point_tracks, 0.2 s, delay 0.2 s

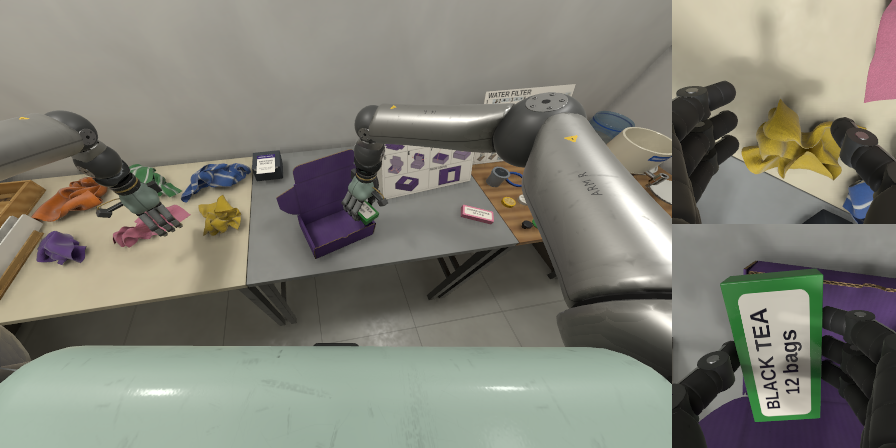R 86 -54 755, 1 55 83, -80 51 -33, 53, tips 0 -39 145, 23 32 146, 0 32 147, -23 32 147. L -533 -14 701, 1 55 84, -66 -63 42, 70, tips 0 45 145, 23 -43 147, 0 -43 147, -23 -43 147. Base. Head 0 56. Camera 1553, 0 -56 -83
0: (363.9, 181.8, 0.655)
1: (368.5, 201.9, 0.767)
2: (352.0, 212.4, 0.743)
3: (0.000, -0.039, 0.145)
4: (0.023, 0.032, 0.146)
5: (0.000, 0.032, 0.147)
6: (-0.023, 0.032, 0.147)
10: (135.6, 193.1, 0.600)
11: (159.9, 209.8, 0.720)
12: (169.6, 227.5, 0.682)
13: (0.000, 0.045, 0.145)
14: (0.023, -0.043, 0.147)
15: (0.000, -0.043, 0.147)
16: (-0.023, -0.043, 0.147)
base: (0.000, 0.000, 0.000)
head: (0.003, 0.976)

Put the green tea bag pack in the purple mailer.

0: (344.4, 181.8, 0.660)
1: (350.9, 203.6, 0.768)
2: (335.6, 209.7, 0.753)
3: (0.000, -0.030, 0.143)
4: (0.023, 0.027, 0.146)
5: (0.000, 0.027, 0.146)
6: (-0.023, 0.027, 0.146)
10: (135.7, 193.3, 0.601)
11: (159.9, 209.9, 0.720)
12: (169.6, 227.7, 0.682)
